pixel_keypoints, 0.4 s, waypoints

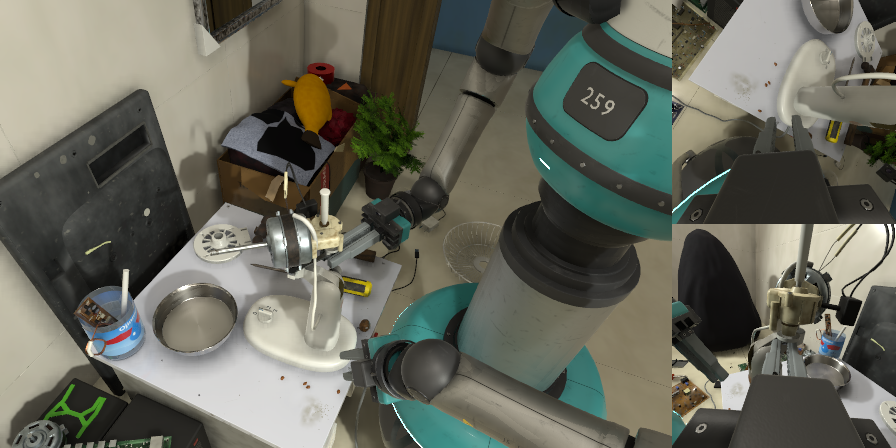R -7 52 723, -77 46 -44, -63 -56 53, 8. L 21 219 703, -38 25 89, -18 -96 20, 20. Camera 752, 6 -71 -70

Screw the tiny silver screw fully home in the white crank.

R537484516499551505489541496 L549713500
